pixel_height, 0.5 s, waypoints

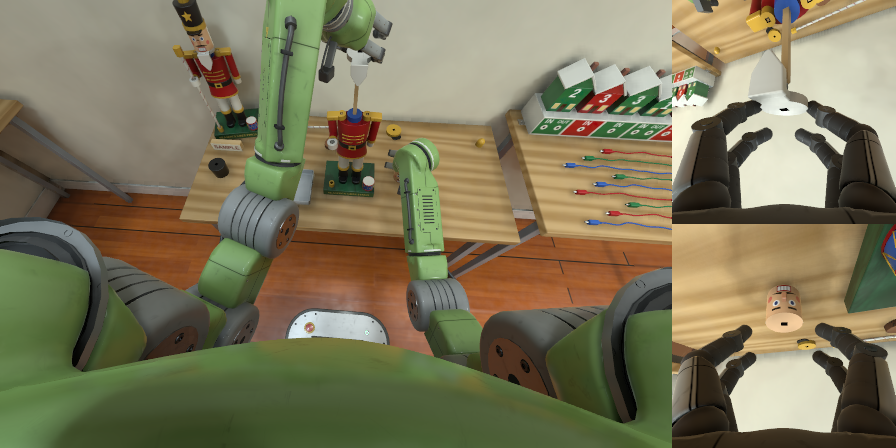R 225 642 514, 19 79 59, -95 0 30, 70, tips 18 -43 147, 18 43 146, -18 43 147, -18 -43 147. L 50 284 521, 36 65 67, -88 0 47, 47, tips 18 31 147, 18 -32 147, -18 -21 145, -18 22 145. Base. Camera 735, 0 90 43, 100 0 0

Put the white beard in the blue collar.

R406163094500500500501t500500500i500500500m500500500r500500500 L360049435499500500485t500491498i500513498m500501499r500499499 B501500500
